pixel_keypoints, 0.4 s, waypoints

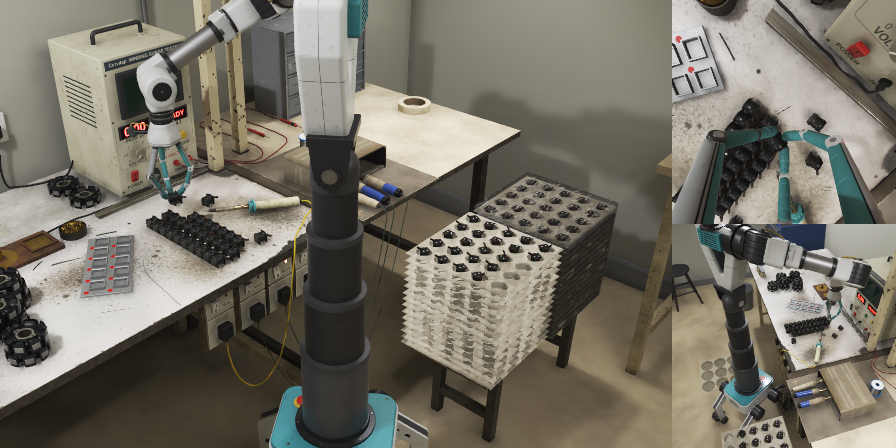R -430 -83 2024, -1 85 53, 55 -44 71, 15, tips 0 -19 199, 3 2 198, -16 10 199. Base. Camera 1785, 0 -86 -51

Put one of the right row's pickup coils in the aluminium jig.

R304404472308466482316464472t500509497i491495496m512491495 B500500500
